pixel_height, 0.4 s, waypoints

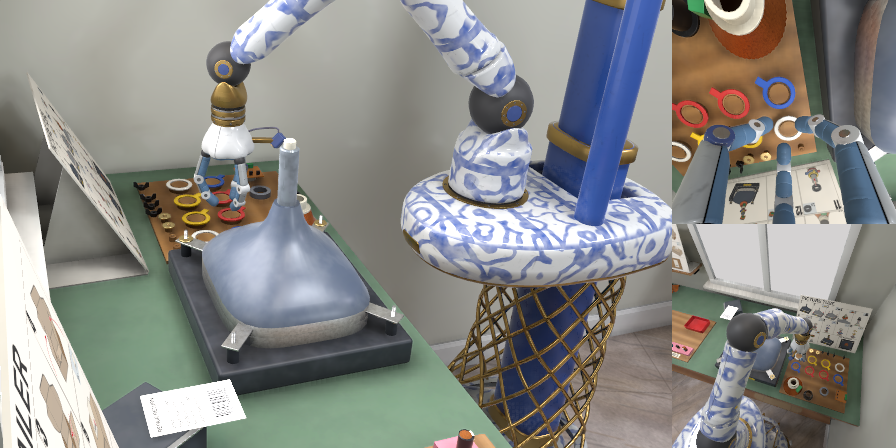R -151 622 1284, 1 100 0, -37 0 -93, 31, tips 0 -23 147, 20 11 147, -21 12 147. Base. Camera 711, 4 46 89, 100 -8 0

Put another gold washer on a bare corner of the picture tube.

R173210045500492501500i500501500m500500500 B500500500
